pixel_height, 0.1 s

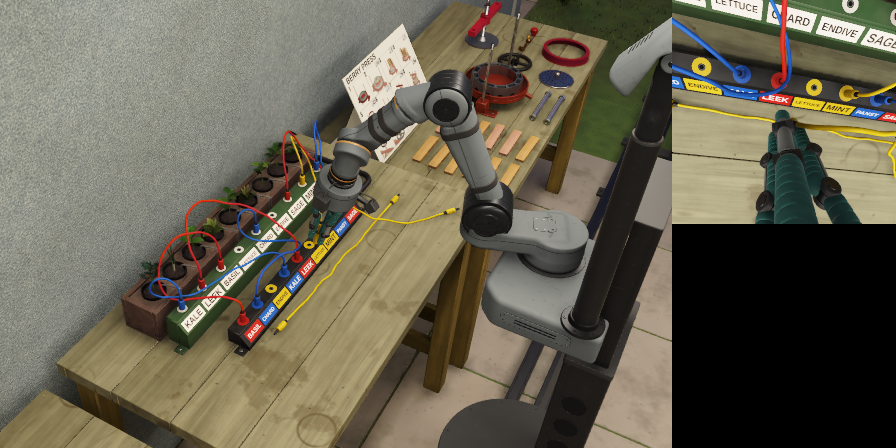R 0 1276 1429, -24 96 13, -40 -22 89, 16. Base. Camera 1417, 2 66 76, 100 -3 0

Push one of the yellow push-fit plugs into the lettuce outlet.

R316227131523489501491 B500500500
